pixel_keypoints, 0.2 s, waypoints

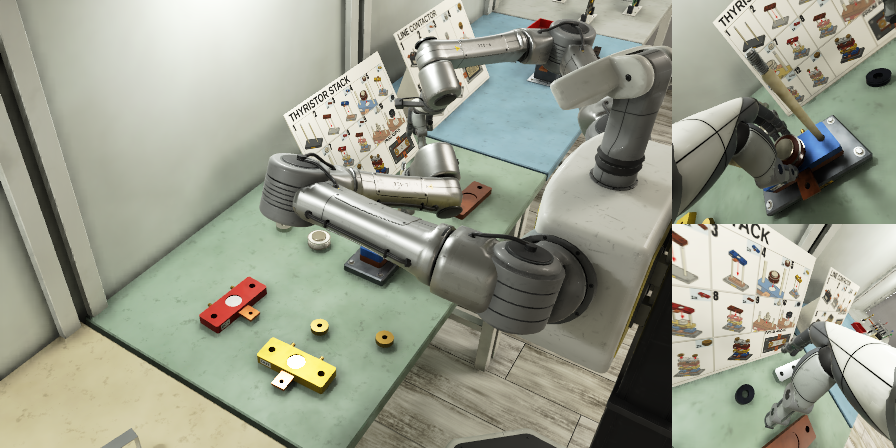R 197 -201 1603, 0 79 62, -8 -62 78, 98, tips 9 -7 134, 25 104 137, 7 109 135, -11 43 71. L 116 1 1460, 0 79 62, 82 35 -45, 45, tips 14 -20 134, 26 -81 135, 7 -81 135, -11 -47 60. Base. Camera 987, 0 -79 -62

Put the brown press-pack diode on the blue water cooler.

R583310500583396498575357502t500499500i500505498m500500500 L554436503560509505542497501t503455483i497525493m499524491r500500500 B500500500
